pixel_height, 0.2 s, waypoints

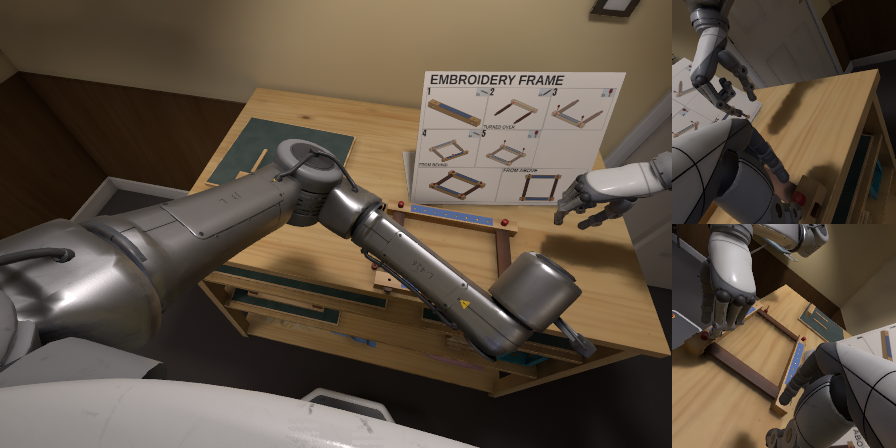R 474 524 368, -4 100 1, -97 -4 23, 17, tips 15 28 134, 17 74 135, 7 47 80, -11 43 71. L 343 572 228, 3 100 3, -74 4 -68, 13, tips 15 -30 134, 16 -72 135, 7 -47 79, -11 -43 71. Base. Head 13 55. Camera 632, 0 82 57, 100 0 0

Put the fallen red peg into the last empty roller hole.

R572221108500500500501t501500499i500499500m500500500r500500500 L514287088497499497501t500500500i500500500m500500501r500500500 B500500500 E500500
